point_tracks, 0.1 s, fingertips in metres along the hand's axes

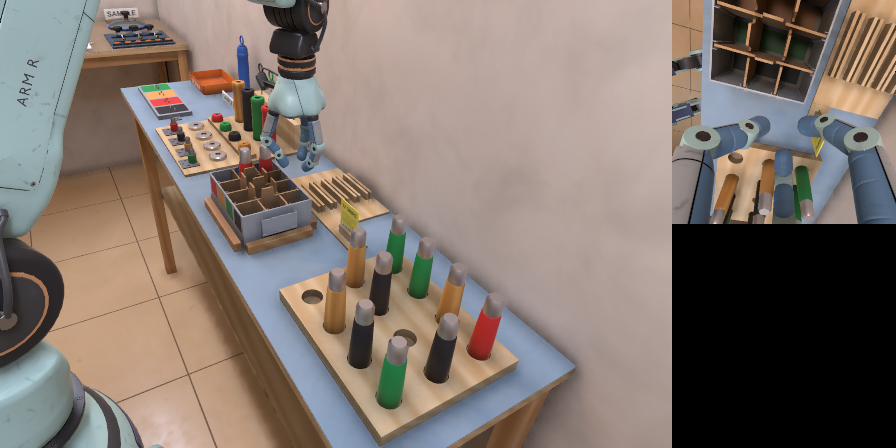R -68 -115 813, -4 82 57, 96 -12 24, 30, tips 0 -23 146, 20 12 147, -20 11 146. Base. Camera 518, 5 -82 -57
0: (296.0, 90.9, 0.744)
1: (282.3, 158.9, 0.807)
2: (310.2, 156.5, 0.819)
3 thumb: (0.000, -0.023, 0.146)
4 index: (0.020, 0.012, 0.147)
5 middle: (-0.020, 0.011, 0.146)
base: (0.000, 0.000, 0.000)

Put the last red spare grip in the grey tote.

0: (318.2, 101.8, 0.714)
1: (302.6, 171.8, 0.776)
2: (331.1, 169.0, 0.788)
4 index: (0.019, 0.011, 0.146)
5 middle: (-0.021, 0.011, 0.146)
